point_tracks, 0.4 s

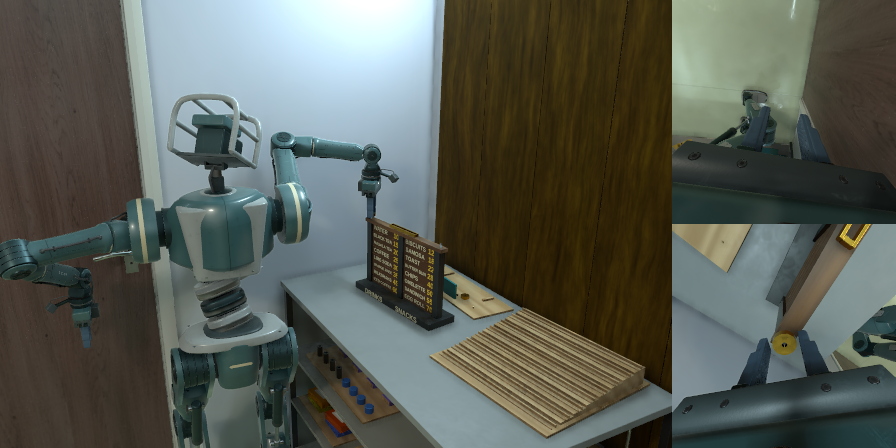R 125 -42 2098, 1 95 32, -26 31 -91, 37. L -761 355 1826, 1 95 32, -32 -30 90, 36. Base. Camera 918, -1 -95 -32
0: (370.6, 178.0, 2.060)
1: (372.1, 208.8, 2.124)
2: (368.8, 213.6, 2.072)
10: (80.8, 303.7, 1.787)
11: (86.9, 334.8, 1.851)
12: (86.0, 343.6, 1.801)
base: (0.000, 0.000, 0.000)

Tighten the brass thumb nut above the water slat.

0: (370.8, 178.0, 2.060)
1: (365.1, 209.4, 2.119)
2: (376.1, 213.0, 2.077)
10: (80.9, 303.7, 1.788)
11: (87.0, 334.7, 1.852)
12: (86.0, 343.5, 1.801)
